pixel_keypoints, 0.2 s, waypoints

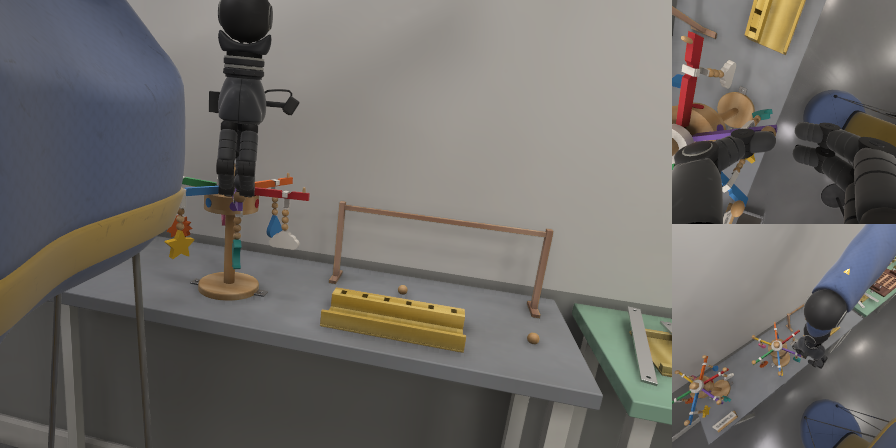R -154 -51 792, -9 95 28, 9 29 -95, 20, tips 0 -21 159, 15 22 160, -15 22 161. Base. Camera 404, 9 -96 -26

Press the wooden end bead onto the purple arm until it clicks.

R406329499405440501402449490t500492507i500500500m500500500 B500500500
